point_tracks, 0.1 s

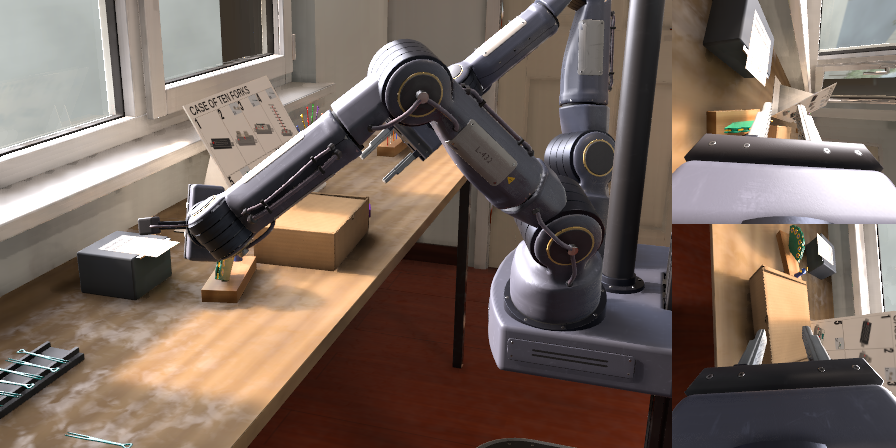R 78 -112 1562, -72 69 -6, -69 -73 0, 52. L -228 -6 1304, -34 -5 94, 7 -100 -2, 35. Base. Camera 553, -1 -95 -32
0: (421.3, 121.7, 1.569)
1: (389.0, 178.0, 1.561)
2: (363.2, 150.8, 1.562)
10: (206.1, 222.5, 1.191)
11: (193.0, 201.8, 1.303)
12: (190.7, 236.3, 1.304)
base: (0.000, 0.000, 0.000)

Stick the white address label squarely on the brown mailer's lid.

0: (421.2, 121.8, 1.569)
1: (388.9, 178.1, 1.561)
2: (363.1, 150.9, 1.562)
10: (187.4, 232.6, 1.173)
11: (172.0, 207.0, 1.281)
12: (174.2, 241.8, 1.287)
